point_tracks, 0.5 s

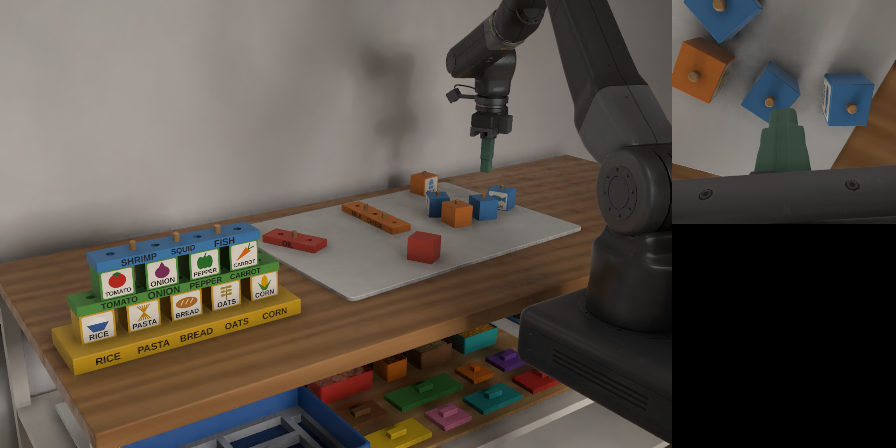R 323 -125 1649, -1 94 33, 48 -28 83, 0. Base. Camera 541, 1 -94 -33
0: (489.5, 109.8, 1.609)
1: (483.8, 166.2, 1.640)
2: (486.7, 164.1, 1.657)
base: (0.000, 0.000, 0.000)

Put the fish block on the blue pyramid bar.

0: (507.0, 118.8, 1.668)
1: (495.9, 176.0, 1.675)
2: (509.0, 168.2, 1.739)
